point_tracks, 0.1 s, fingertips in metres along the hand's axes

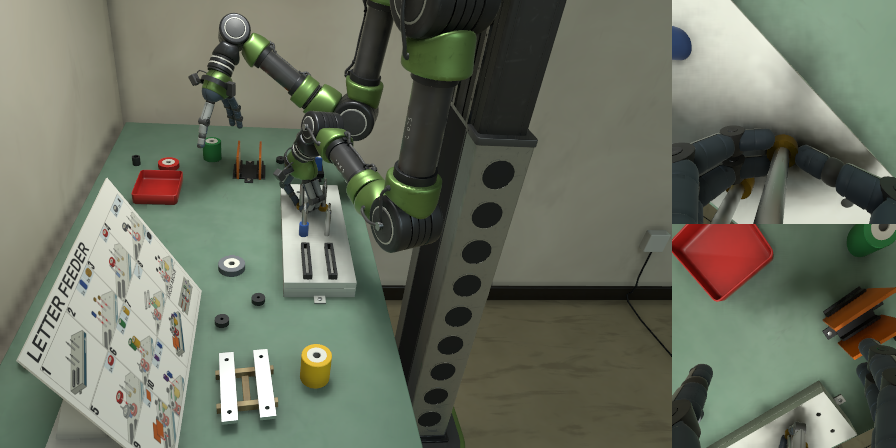R -288 -229 1374, -9 83 55, 43 -47 77, 126, tips 0 -73 146, 12 73 147, -12 72 148. L -85 -39 1366, -2 87 49, -72 -35 60, 15, tips 0 17 129, 12 -15 131, -12 -15 130. Base. Camera 773, 9 -83 -55
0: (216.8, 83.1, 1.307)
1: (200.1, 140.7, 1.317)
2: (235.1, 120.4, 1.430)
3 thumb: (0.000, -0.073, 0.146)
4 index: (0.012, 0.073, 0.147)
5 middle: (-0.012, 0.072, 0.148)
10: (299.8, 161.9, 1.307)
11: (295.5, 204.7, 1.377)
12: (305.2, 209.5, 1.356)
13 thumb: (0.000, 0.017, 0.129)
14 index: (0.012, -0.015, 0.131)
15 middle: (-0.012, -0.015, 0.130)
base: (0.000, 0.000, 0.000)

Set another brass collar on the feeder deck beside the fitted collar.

0: (216.8, 83.1, 1.308)
1: (200.1, 140.6, 1.318)
2: (235.1, 120.4, 1.430)
3 thumb: (0.000, -0.071, 0.145)
4 index: (0.012, 0.070, 0.146)
5 middle: (-0.012, 0.070, 0.146)
10: (299.8, 162.1, 1.308)
11: (297.5, 205.9, 1.373)
12: (303.2, 208.7, 1.361)
13 thumb: (0.000, 0.013, 0.127)
14 index: (0.012, -0.009, 0.127)
15 middle: (-0.012, -0.010, 0.127)
